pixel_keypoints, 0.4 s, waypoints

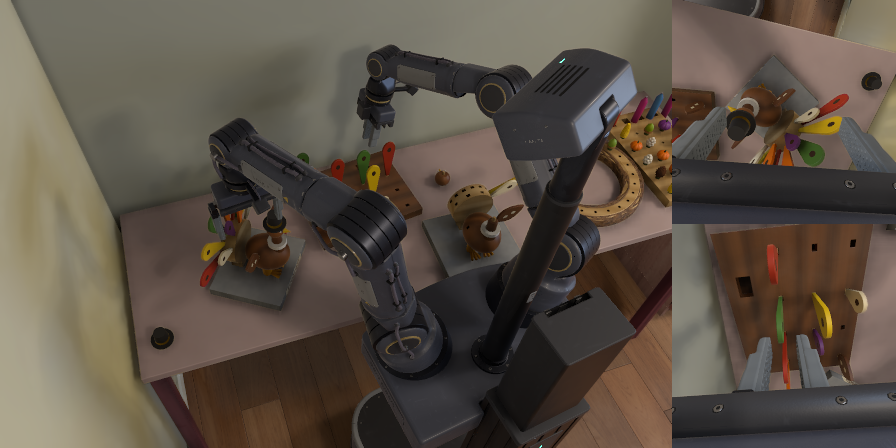R 87 -220 1585, -12 68 72, 41 70 -59, 24. L -172 -3 1235, 1 61 79, -91 34 -25, 110. Base. Camera 1318, 0 -61 -79

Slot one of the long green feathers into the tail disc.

R536321509525370508532386509 L406437500 B500500500
